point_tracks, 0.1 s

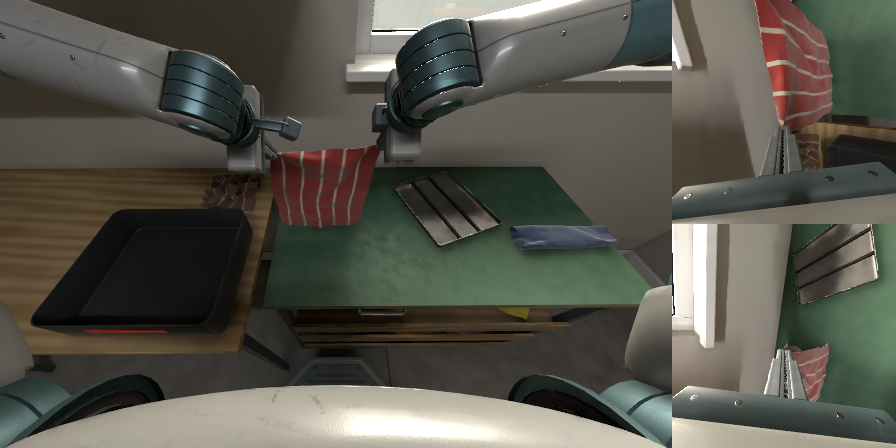R 103 -176 493, 0 -8 100, 1 100 8, 2. L -149 -161 509, -1 -8 100, 0 100 8, 2. Base. Head 0 52. Camera 616, 0 -61 -79
0: (397.1, 122.5, 0.373)
1: (381.8, 137.7, 0.492)
2: (381.8, 147.9, 0.494)
10: (250.0, 135.8, 0.390)
11: (269.6, 157.1, 0.510)
12: (269.4, 147.1, 0.508)
base: (0.000, 0.000, 0.000)
head: (0.001, 0.908)

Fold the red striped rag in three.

0: (397.5, 133.9, 0.370)
1: (381.9, 157.9, 0.491)
2: (382.2, 167.0, 0.488)
10: (250.0, 147.3, 0.387)
11: (269.4, 175.9, 0.505)
12: (269.7, 167.3, 0.508)
head: (0.004, 0.907)
